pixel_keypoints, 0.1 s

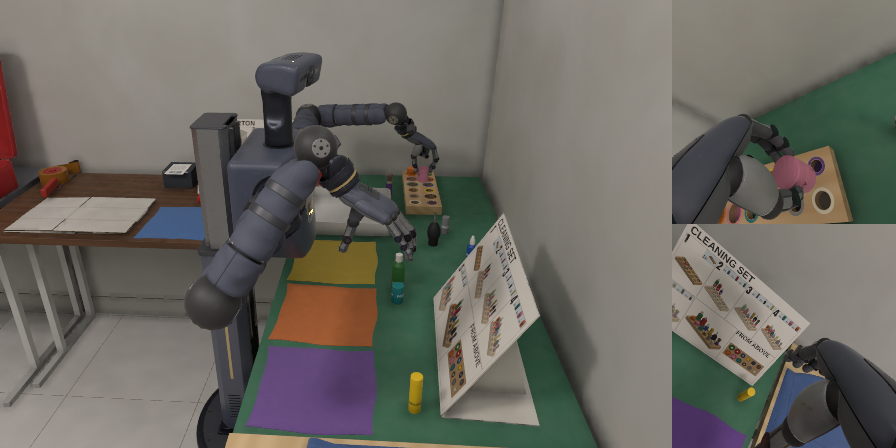R 73 43 997, 1 89 45, 100 3 -7, 96, tips 15 -12 123, 21 106 124, 4 106 125, -13 107 122, -28 104 102. L 303 -192 1883, 1 90 44, -98 10 -19, 32, tips 16 -22 125, 24 -69 125, 6 -70 125, -10 -43 56, -22 -41 51. Base. Camera 842, -1 -89 -45

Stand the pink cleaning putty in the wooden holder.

R540444500 L586361525579411525589409524t501488498i499506499m500505499r500501500l500500500 B500500500
